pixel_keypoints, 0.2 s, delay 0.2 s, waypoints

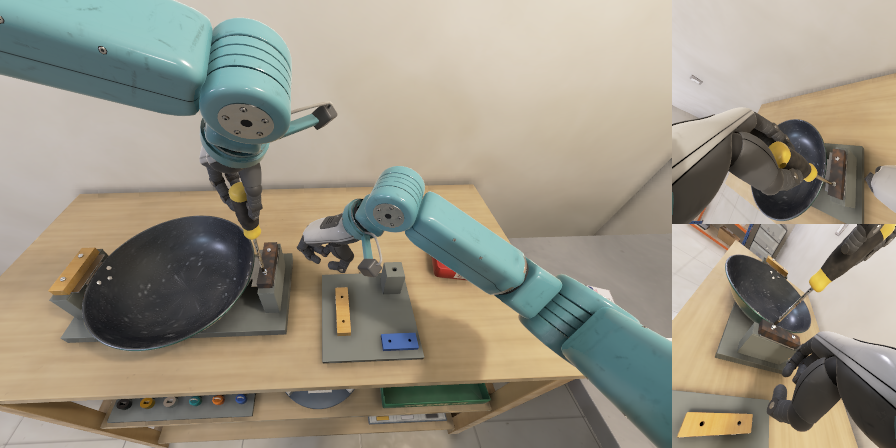R -21 80 528, 0 70 72, -90 -31 31, 6, tips 17 32 106, 18 63 108, 6 43 75. L -138 -29 411, 0 70 71, 76 47 -46, 23, tips 15 -26 124, 24 -64 126, 6 -63 125. Base. Head -3 46. Camera 575, 0 -70 -72

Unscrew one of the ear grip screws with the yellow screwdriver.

R486495501493563502483556499t500499500i500500500m500500500 L386358495407480497412462497t502479494i499514496m500509497 B500499500 E497500
